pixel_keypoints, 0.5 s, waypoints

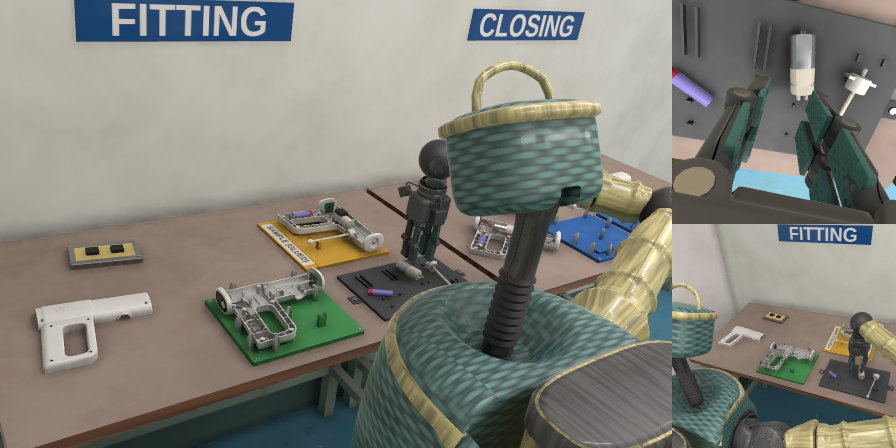R 189 63 1533, -14 87 47, 88 -11 47, 34. Camera 791, 12 -89 -44

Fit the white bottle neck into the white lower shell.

R620475521600543522618540520
